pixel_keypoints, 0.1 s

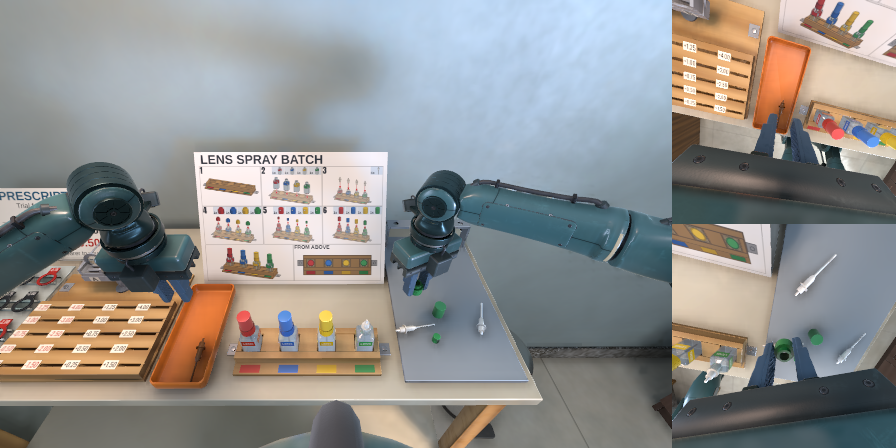R 154 118 574, -1 77 64, 90 -27 34, 24. L -260 113 485, -1 69 72, 100 -1 2, 20. Base. Head 0 40. Camera 1361, 0 -76 -64

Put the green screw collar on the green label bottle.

R591505456574587455582569468 L307532499353602500328602500 B500500500 E499500
